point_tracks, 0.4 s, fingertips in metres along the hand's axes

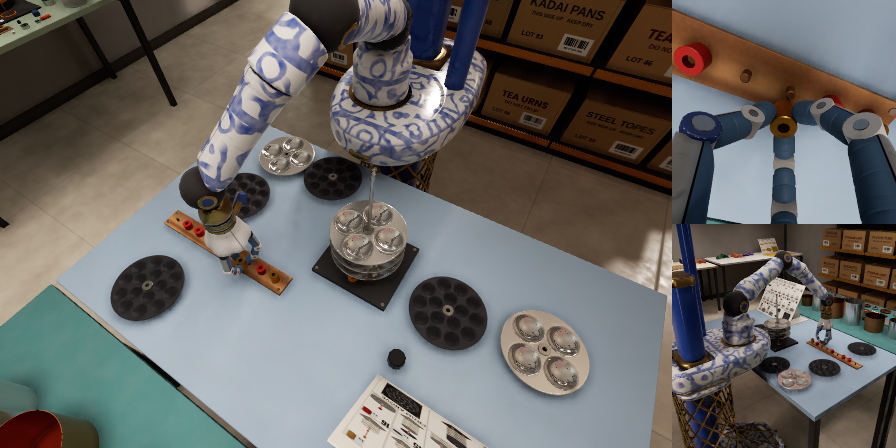R -215 83 796, 3 57 82, 76 52 -39, 15, tips 0 -15 146, 14 8 147, -14 8 146. Base. Camera 1515, -3 -58 -82
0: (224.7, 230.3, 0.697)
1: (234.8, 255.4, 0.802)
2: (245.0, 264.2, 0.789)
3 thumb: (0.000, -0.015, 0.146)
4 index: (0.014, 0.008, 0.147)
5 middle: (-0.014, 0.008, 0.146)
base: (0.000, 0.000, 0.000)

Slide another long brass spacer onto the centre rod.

0: (214.6, 201.4, 0.640)
1: (229.3, 234.5, 0.742)
2: (235.3, 239.8, 0.734)
3 thumb: (0.000, -0.007, 0.142)
4 index: (0.002, 0.001, 0.141)
5 middle: (-0.003, 0.001, 0.141)
